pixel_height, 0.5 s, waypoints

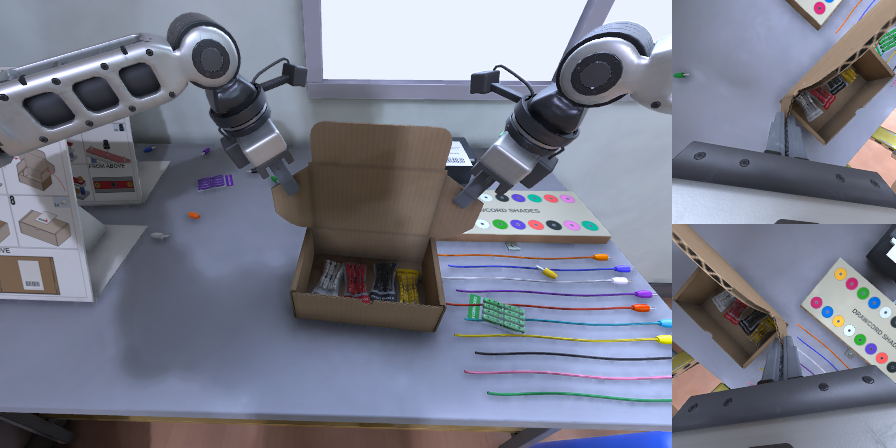R 191 281 359, -26 93 25, 63 -3 77, 2. L -72 282 391, 31 93 18, 43 3 -90, 2. Base. Head 2 43. Camera 465, 0 68 73, 100 0 0

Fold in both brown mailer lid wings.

R447205178512575506498 L294194178510425492498 B500500500
